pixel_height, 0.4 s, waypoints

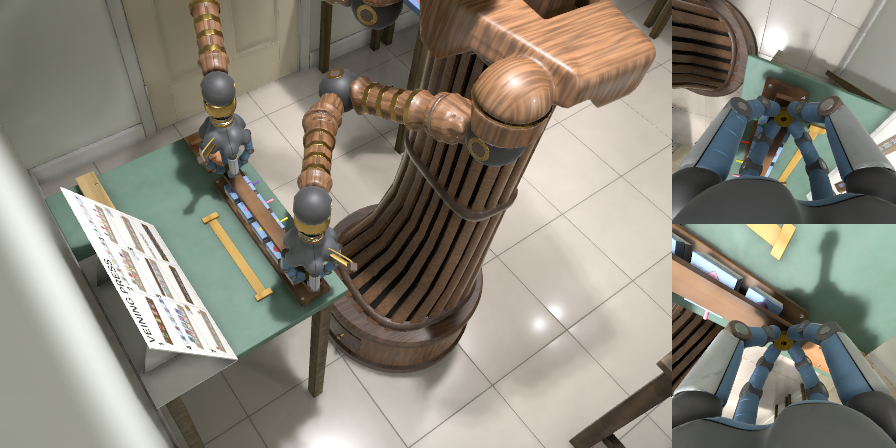R -218 1299 1053, 0 100 0, -39 0 92, 22, tips 0 -20 179, 20 0 178, 1 21 179, -21 1 179. L 9 1300 728, 0 100 -1, 17 -1 -98, 21, tips 0 21 178, 21 0 178, 0 -20 178, -20 0 178. Camera 1383, 5 83 56, 100 -6 0

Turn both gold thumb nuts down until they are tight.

R228165086500466500504t500498500i503499500m501502500r499501500 L310273085500465500504t500503500i502500500m500498500r498500500
